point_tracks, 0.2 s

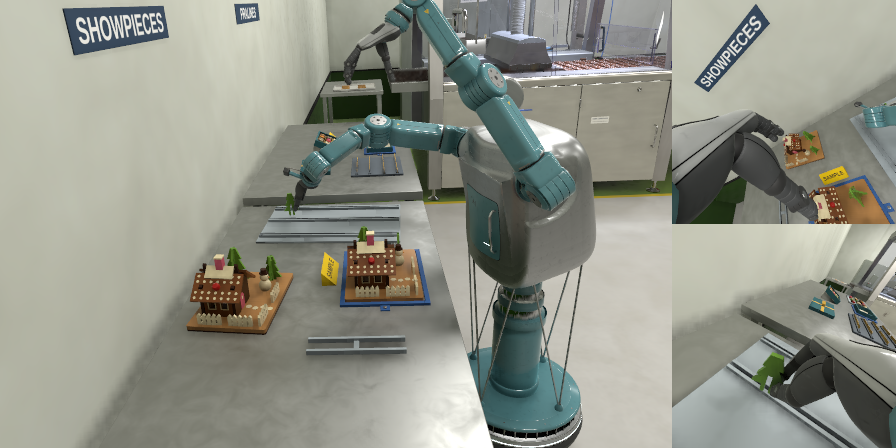R -139 -61 1818, -32 87 37, -1 -39 92, 0, tips 15 37 124, 16 54 126, 6 44 66. L 89 -377 1357, 0 93 38, 98 -8 20, 96, tips 15 12 123, 21 -106 124, 4 -106 125. Base. Camera 711, -6 -92 -39
0: (305.4, 174.1, 1.774)
1: (294.8, 206.4, 1.809)
2: (295.2, 204.3, 1.827)
3: (0.015, 0.037, 0.124)
4: (0.016, 0.054, 0.126)
5: (0.006, 0.044, 0.066)
10: (370.3, 28.1, 1.311)
11: (390.6, 76.9, 1.368)
12: (347.4, 78.0, 1.345)
13: (0.015, 0.012, 0.123)
14: (0.021, -0.106, 0.124)
15: (0.004, -0.106, 0.125)
base: (0.000, 0.000, 0.000)

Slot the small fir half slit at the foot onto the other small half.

0: (310.0, 173.3, 1.764)
1: (299.7, 206.6, 1.791)
2: (299.1, 204.6, 1.810)
3: (0.015, 0.045, 0.122)
4: (0.017, 0.048, 0.123)
5: (0.007, 0.043, 0.066)
10: (370.4, 28.0, 1.311)
11: (390.6, 76.8, 1.368)
12: (347.5, 78.0, 1.345)
